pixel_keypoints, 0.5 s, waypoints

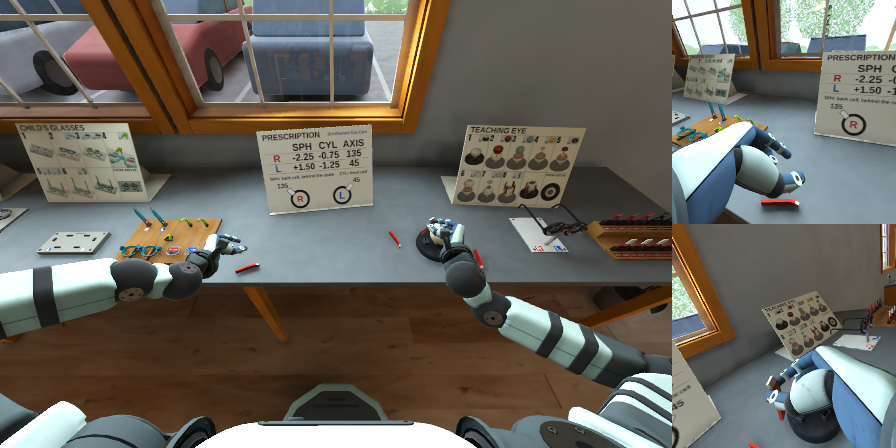R 266 -1 616, -42 -36 83, 88 -38 28, 3, tips 12 29 105, 13 51 105, 6 37 54, -8 36 48. L -263 56 613, 52 7 85, 71 53 -47, 12, tips 12 -22 104, 13 -57 106, 6 -37 62, -8 -34 55. Base. Head 0 49. Camera 648, 0 -66 -75

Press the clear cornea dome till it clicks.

R637546542610519563615520553t501507498i501493498m500500500r500500500 L358530500407534500401524500t500500500i500499500m500500500r500500500
